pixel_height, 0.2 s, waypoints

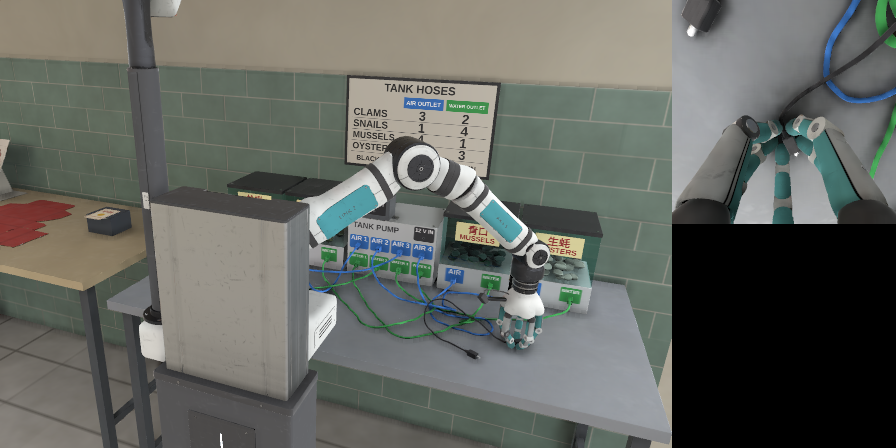R 485 735 1180, 0 100 0, 86 -1 51, 23, tips 0 -17 147, 16 -5 148, 15 17 148, -12 14 148, -14 -5 147. Base. Camera 751, 1 34 94, 100 -2 0

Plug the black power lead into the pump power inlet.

R515341014500500500489t500505498i494502496m493493496r507495495l505501496 B500500500
